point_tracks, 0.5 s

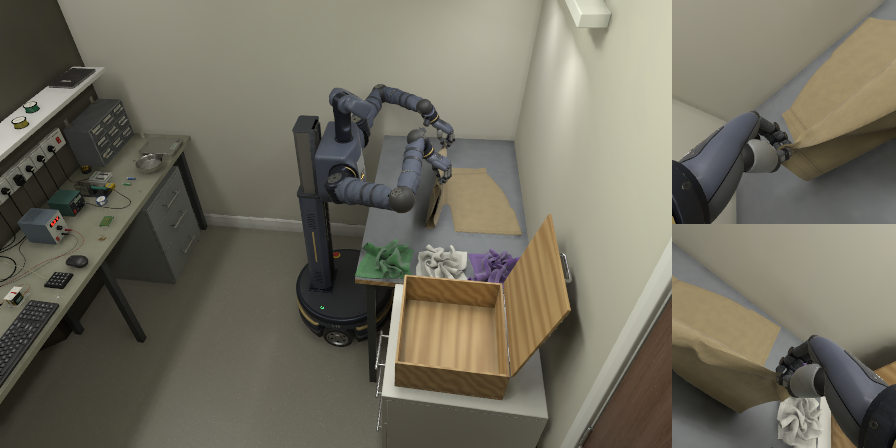R 428 -189 2051, 6 74 67, 98 8 -18, 0, tips 15 47 123, 22 59 125, 5 56 125, -12 53 122, -28 55 109. L 523 -383 2415, 7 74 67, -98 -8 18, 0, tips 16 -49 122, 21 -63 126, 5 -62 123, -13 -59 122, -28 -61 109. Base. Camera 1517, -7 -74 -67
0: (441.2, 153.0, 1.971)
1: (436.4, 177.0, 2.053)
2: (441.3, 177.4, 2.049)
3: (0.015, 0.047, 0.123)
4: (0.022, 0.059, 0.125)
5: (0.005, 0.056, 0.125)
6: (-0.012, 0.053, 0.122)
7: (-0.028, 0.055, 0.109)
10: (444.6, 122.5, 2.335)
11: (440.5, 144.0, 2.417)
12: (444.7, 144.2, 2.413)
13: (0.016, -0.049, 0.122)
14: (0.021, -0.063, 0.126)
15: (0.005, -0.062, 0.123)
16: (-0.013, -0.059, 0.122)
17: (-0.028, -0.061, 0.109)
base: (0.000, 0.000, 0.000)

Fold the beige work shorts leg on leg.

0: (441.0, 153.0, 1.970)
1: (436.1, 177.1, 2.053)
2: (441.1, 177.4, 2.049)
3: (0.021, 0.080, 0.102)
4: (0.020, 0.041, 0.117)
5: (0.005, 0.045, 0.119)
10: (444.3, 122.4, 2.335)
11: (440.2, 144.0, 2.417)
12: (444.4, 144.2, 2.414)
13: (0.020, -0.080, 0.103)
14: (0.020, -0.040, 0.117)
15: (0.005, -0.057, 0.122)
